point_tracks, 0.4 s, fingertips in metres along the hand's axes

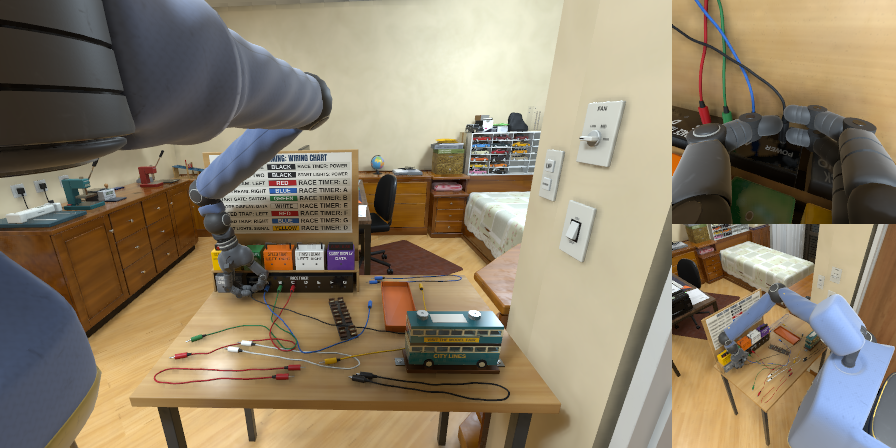R -278 226 1035, 30 88 36, -95 28 12, 2, tips 0 -14 159, 15 9 161, -15 14 161. Base. Camera 556, -2 -95 -31
0: (236.5, 260.8, 0.991)
1: (254.6, 290.1, 1.033)
2: (248.4, 291.8, 1.036)
3 thumb: (0.000, -0.014, 0.159)
4 index: (0.015, 0.009, 0.161)
5 middle: (-0.015, 0.014, 0.161)
base: (0.000, 0.000, 0.000)

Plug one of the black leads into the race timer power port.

0: (237.1, 260.5, 0.994)
1: (254.9, 289.9, 1.037)
2: (249.2, 291.4, 1.039)
3 thumb: (0.000, 0.001, 0.149)
4 index: (0.015, -0.003, 0.153)
5 middle: (-0.015, -0.001, 0.153)
